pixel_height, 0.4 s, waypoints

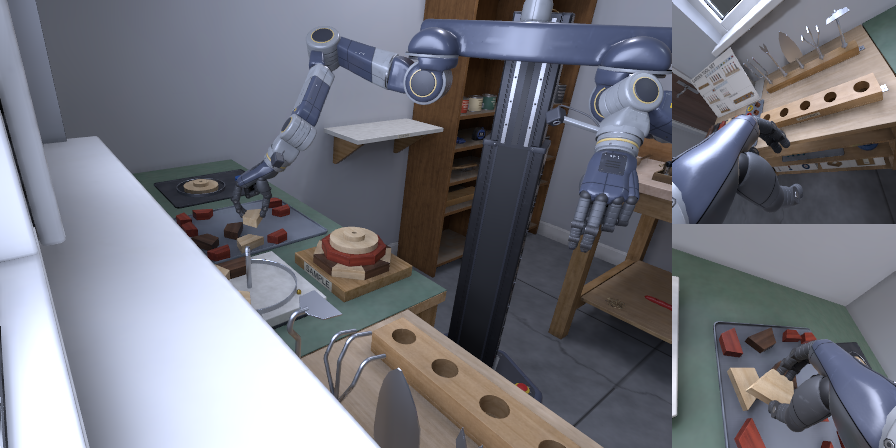R -193 445 1017, 0 100 1, -99 0 10, 33, tips 15 24 124, 23 72 125, 6 72 125, -10 43 56, -22 42 51. L 415 300 640, 0 100 0, 50 0 87, 52, tips 15 -14 124, 24 -80 125, 7 -80 125, -10 -40 66, -22 -39 60. Base. Camera 533, 2 42 91, 100 -4 0

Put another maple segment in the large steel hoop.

R254218096499445500485t503538484i498479494m499480493r500499500l501500500 L580234233500500500499t500500500i500500500m500500500r500499500l500500501 B500500500
